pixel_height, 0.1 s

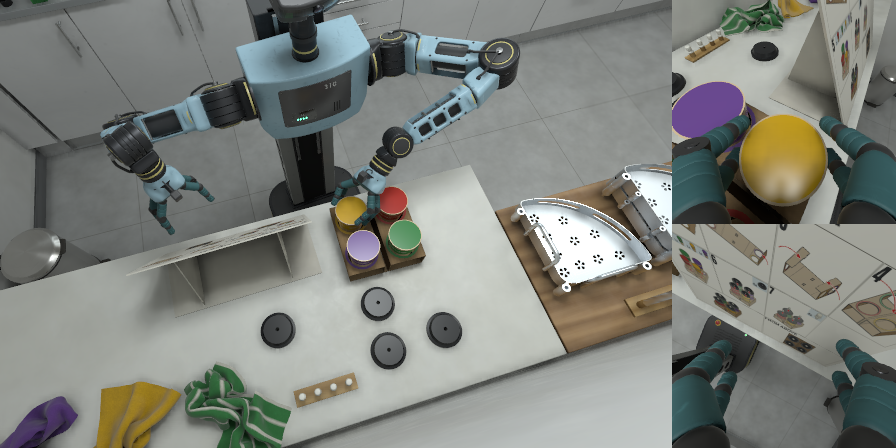R -377 856 429, 20 96 -18, -69 1 -72, 103, tips 19 -60 131, 19 60 132, -19 60 131, -19 -60 131. L 23 966 477, -55 62 -57, -72 -1 69, 68, tips 19 43 131, 19 -42 132, -19 -49 131, -19 48 131. Base. Camera 1087, -1 91 41, 100 2 0

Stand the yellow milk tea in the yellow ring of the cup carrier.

R186209231500500500501t500500500i500500500m500500500r500500500 L349210123500500500504t500501500i500497500m500509500r500494500 B500500500
